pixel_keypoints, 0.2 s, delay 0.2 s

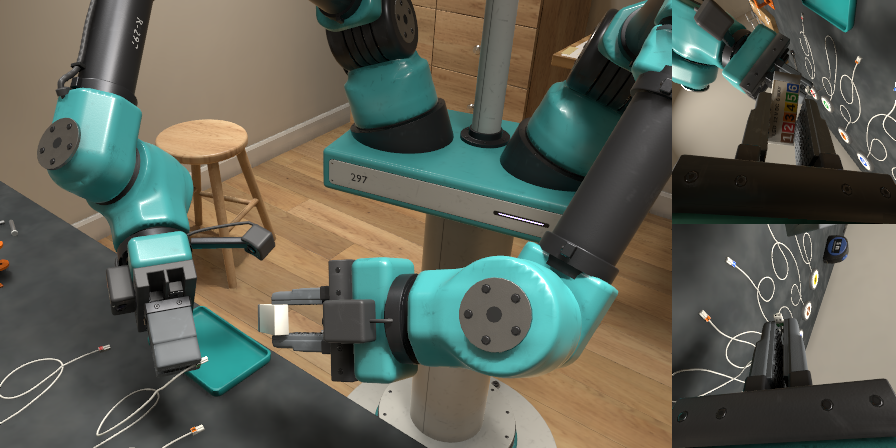R -142 119 598, 30 83 -47, 23 -54 -81, 5. L -35 82 577, -86 8 51, 3 99 -10, 24. Camera 1330, 0 -85 -52

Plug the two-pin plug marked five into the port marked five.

R281549490349692499346678505 L523614475422634516429603522
